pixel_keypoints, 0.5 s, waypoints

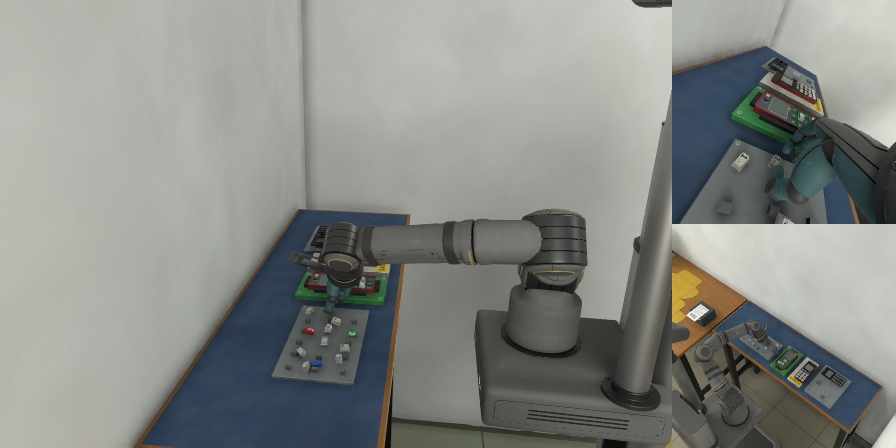R -5 160 1092, -25 87 43, 38 -32 87, 11, tips 14 23 90, 15 56 92, 5 36 62. Base. Camera 538, 0 -94 -35

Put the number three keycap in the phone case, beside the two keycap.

R510545503491628505496620500t500505500i500495500m500500500 B500500500
